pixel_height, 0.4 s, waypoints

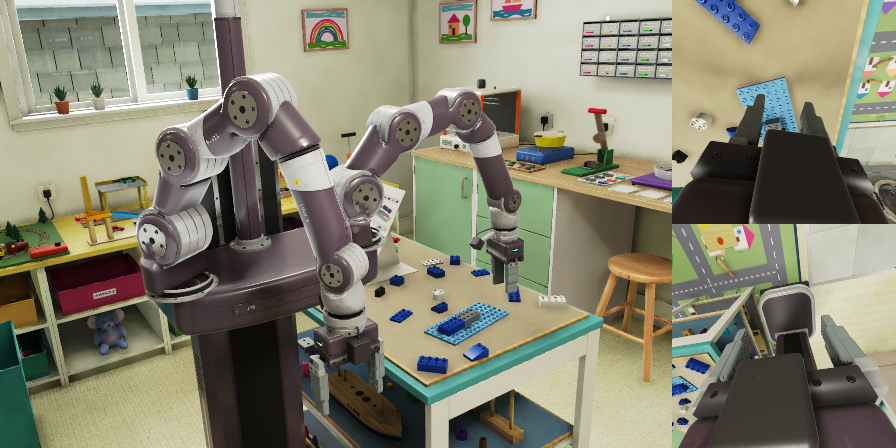R -7 566 847, 0 100 0, -85 0 -53, 94. L 395 631 1396, 4 100 1, 29 0 -96, 49. Base. Camera 731, -2 31 95, 100 5 0

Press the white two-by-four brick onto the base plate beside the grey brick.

R348393165500500500500 L552287060501551492500 B500500500
